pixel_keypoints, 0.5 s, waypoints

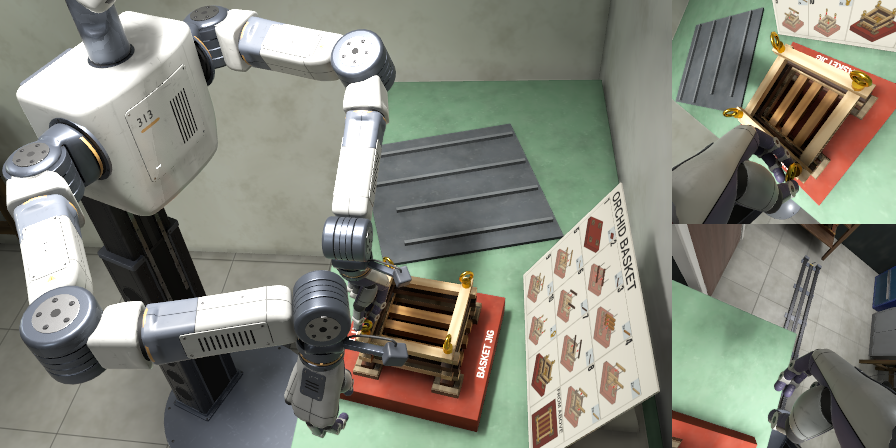R 9 259 1012, 27 29 92, -37 91 -18, 23, tips 15 28 125, 24 65 126, 7 66 125, -10 40 66, -21 39 59. L 48 177 1273, -22 88 42, -56 24 -79, 8, tips 17 -34 125, 23 -63 125, 5 -51 121, -10 -43 56, -22 -42 51. Base. Camera 1198, -12 -70 -70

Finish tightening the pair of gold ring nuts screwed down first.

R481757500510746500500784500t500500500i500500500r499500500l500500500 L548565496523645505530641498t495478491i499513496m500502499r500500500l500500500 B500500500
